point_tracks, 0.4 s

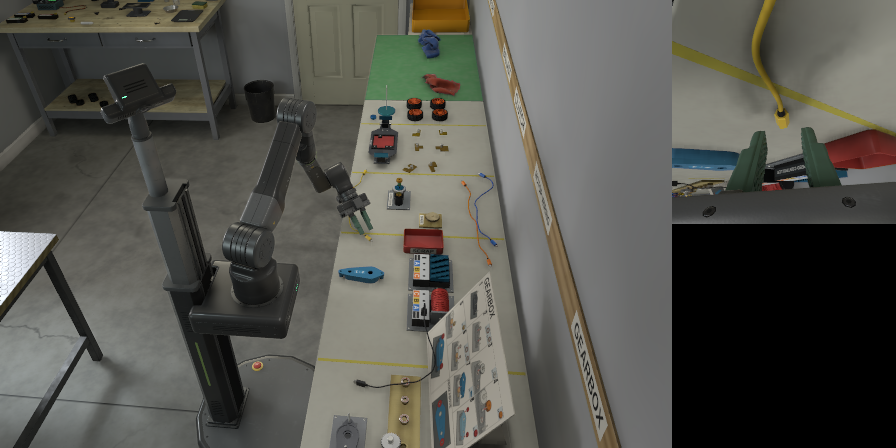R 107 18 2050, 45 89 -1, 81 -40 43, 30. Base. Camera 1350, -5 -77 -63
0: (349.6, 198.7, 2.051)
1: (359.1, 230.8, 2.039)
2: (369.9, 225.2, 2.061)
base: (0.000, 0.000, 0.000)

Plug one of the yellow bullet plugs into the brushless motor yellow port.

0: (350.9, 205.1, 2.060)
1: (360.5, 237.2, 2.048)
2: (371.2, 231.5, 2.070)
